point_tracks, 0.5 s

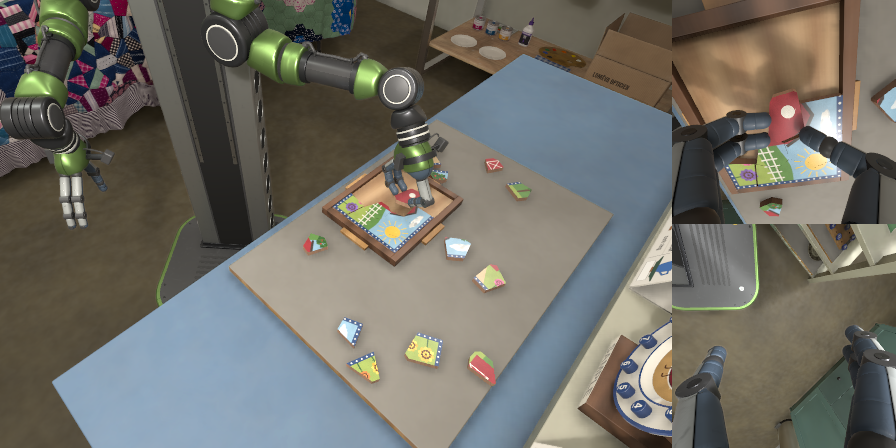R -543 -47 935, -2 81 58, 9 58 -81, 126, tips 0 -75 146, 12 74 147, -12 74 147. L 146 -54 898, -4 65 76, 50 67 -54, 27, tips 0 24 129, 12 -21 131, -12 -21 131. Base. Camera 1496, 5 -65 -76
0: (70.3, 152.5, 0.865)
1: (101.2, 184.9, 0.994)
2: (75.9, 220.9, 0.876)
3: (0.000, -0.075, 0.146)
4: (0.012, 0.074, 0.147)
5: (-0.012, 0.074, 0.147)
10: (413.6, 154.0, 0.807)
11: (410.1, 204.7, 0.886)
12: (397.0, 190.6, 0.911)
13: (0.000, 0.024, 0.129)
14: (0.012, -0.021, 0.131)
15: (-0.012, -0.021, 0.131)
base: (0.000, 0.000, 0.000)

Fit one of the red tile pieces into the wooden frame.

0: (72.8, 150.2, 0.867)
1: (103.0, 183.2, 0.995)
2: (77.9, 218.5, 0.877)
10: (415.4, 152.6, 0.811)
11: (409.5, 201.1, 0.893)
12: (400.5, 191.5, 0.911)
13: (0.000, 0.014, 0.124)
14: (0.012, -0.013, 0.127)
15: (-0.012, -0.013, 0.127)
base: (0.016, -0.013, 0.000)
